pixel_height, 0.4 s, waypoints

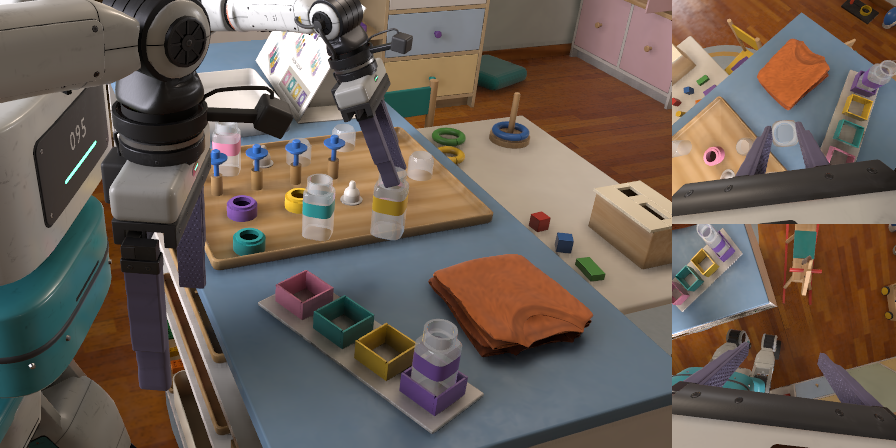R -118 437 546, 0 100 0, -6 0 -100, 128. L 120 570 1107, 40 91 -10, -25 0 -97, 43. Base. Camera 760, 3 52 85, 100 -5 0

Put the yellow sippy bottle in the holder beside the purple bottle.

R174320323 L394224181500537501490 B500500500
